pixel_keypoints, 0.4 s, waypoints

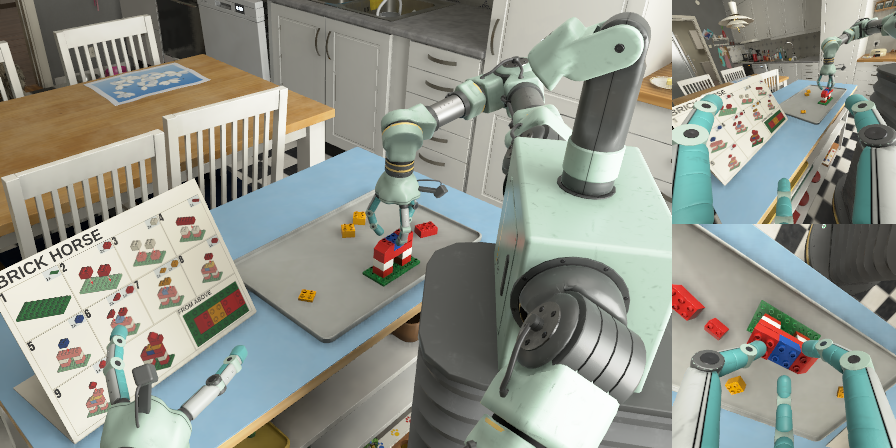R 128 17 1375, -1 84 54, -70 38 -60, 47, tips 0 -32 146, 27 16 147, -27 16 146. L -191 180 756, 7 -41 91, 93 -31 -21, 142, tips 0 82 147, 71 -41 147, -71 -41 147. Base. Camera 1676, 1 -84 -54

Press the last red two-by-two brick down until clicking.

R560445504567507505545527502t500500500i499500500m500500500 L306832498 B500500500
